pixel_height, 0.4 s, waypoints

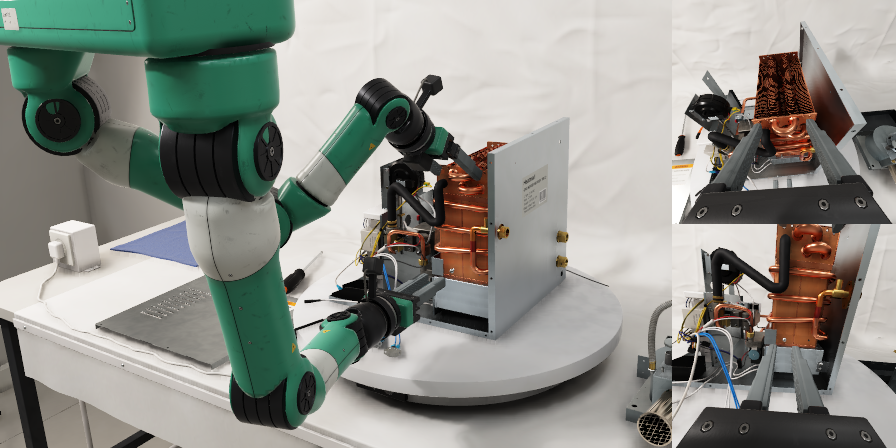R 127 507 1239, 61 0 79, 79 0 -61, 21. L 176 324 1269, 50 58 64, 79 0 -61, 65. Base. Camera 689, -2 30 95, 100 6 0

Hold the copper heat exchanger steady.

R437278179500500500500 L457172358500500500500
